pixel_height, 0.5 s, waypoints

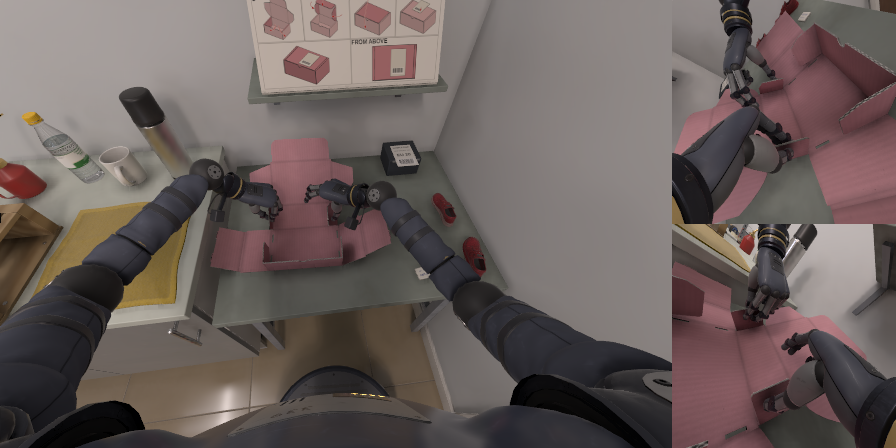R -45 595 492, -34 92 20, -79 -39 47, 83, tips 15 -3 125, 24 96 126, 7 96 126, -10 40 66, -21 39 60. L -199 603 466, -2 99 13, -99 0 -16, 0, tips 15 -39 123, 23 -51 126, 5 -52 124, -9 -40 62, -21 -39 56. Base. Head -3 54. Camera 671, 0 81 59, 100 0 0

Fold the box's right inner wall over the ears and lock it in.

R315213067495501494499t500500500i500500500m500500500r500500500l500500500 L269215069t502483493i497511496m500508496r500499495l500499496 B500500500 E499500
